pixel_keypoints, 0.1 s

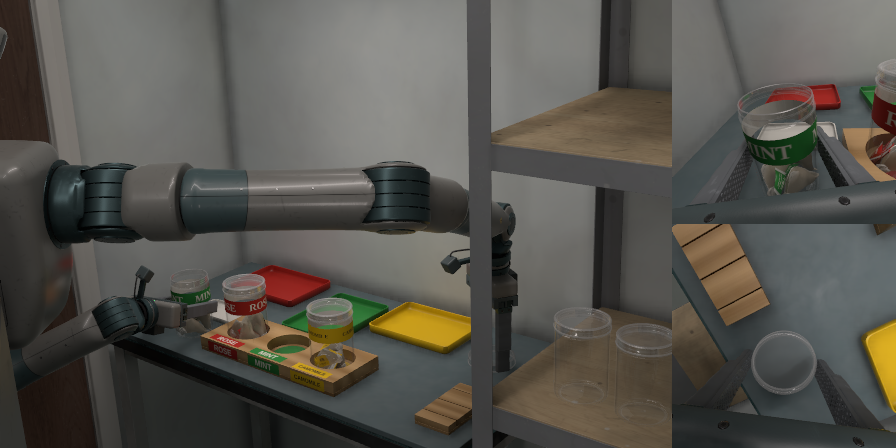R 289 240 1794, 5 95 32, -25 -30 92, 87. L -302 171 2073, 46 -4 89, 89 10 -45, 79. Base. Camera 871, -6 -95 -32

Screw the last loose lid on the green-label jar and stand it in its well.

R623561505636663511612639497 L325627500375621501343614498 B500500500
